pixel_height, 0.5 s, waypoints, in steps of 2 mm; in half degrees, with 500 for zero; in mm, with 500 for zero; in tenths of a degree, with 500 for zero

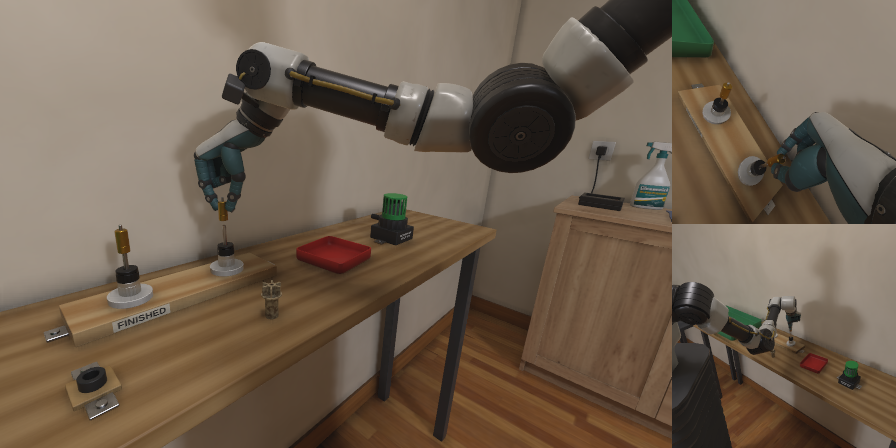R -185 128 529, 0 100 1, -96 0 27, 4, tips 16 32 124, 17 57 125, 7 45 63, -10 42 56, -22 42 51. Base. Camera 1068, 1 28 96, 100 -4 0

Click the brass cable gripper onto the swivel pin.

R221207465500500500496t502512497i501490497m500501500r500501499l501500500
